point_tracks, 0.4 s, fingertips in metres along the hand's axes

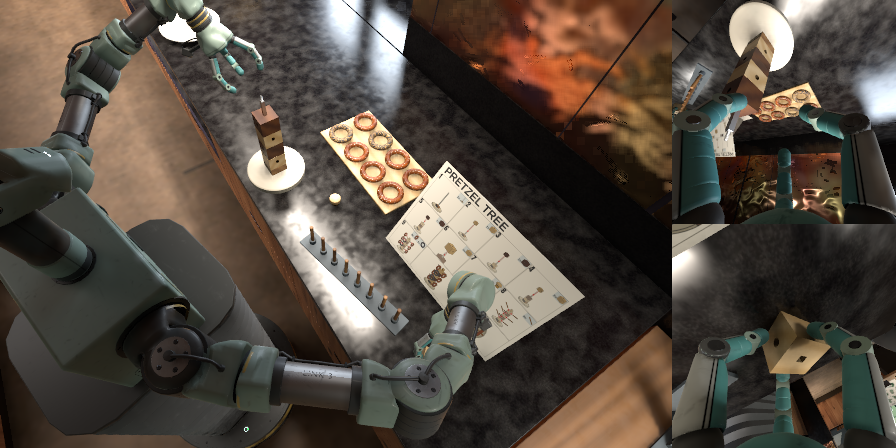R 245 322 912, -14 76 63, -33 56 -76, 53, tips 0 -28 147, 35 18 149, -33 17 149. L -257 -413 1016, 46 51 73, -45 -57 68, 75, tips 0 28 146, 48 -27 146, -47 -27 147. Base. Camera 1888, 1 -50 -87
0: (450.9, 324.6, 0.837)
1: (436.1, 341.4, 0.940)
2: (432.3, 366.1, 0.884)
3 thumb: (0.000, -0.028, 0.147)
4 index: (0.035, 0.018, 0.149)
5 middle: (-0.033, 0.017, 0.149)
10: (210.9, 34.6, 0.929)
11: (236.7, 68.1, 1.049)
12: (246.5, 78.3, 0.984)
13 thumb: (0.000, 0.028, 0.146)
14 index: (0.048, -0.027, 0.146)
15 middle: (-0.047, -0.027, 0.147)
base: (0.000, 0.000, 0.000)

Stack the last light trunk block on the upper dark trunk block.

0: (451.3, 323.9, 0.834)
1: (436.0, 343.3, 0.932)
2: (433.1, 362.8, 0.888)
4 index: (0.021, 0.013, 0.147)
5 middle: (-0.020, 0.013, 0.147)
10: (211.1, 34.6, 0.929)
11: (236.8, 68.1, 1.049)
12: (246.6, 78.3, 0.984)
14 index: (0.048, -0.027, 0.147)
